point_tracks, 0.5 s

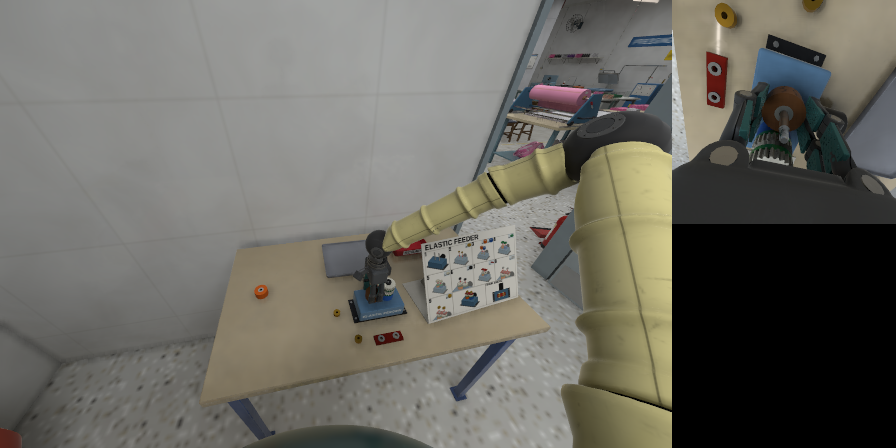R 134 248 819, 1 81 59, -20 -57 80, 48. Camera 784, 0 -81 -59
0: (375.0, 268.1, 0.749)
1: (374.9, 298.7, 0.792)
2: (368.8, 283.5, 0.846)

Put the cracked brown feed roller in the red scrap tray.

0: (376.6, 257.8, 0.720)
1: (375.4, 287.9, 0.771)
2: (370.8, 276.7, 0.811)
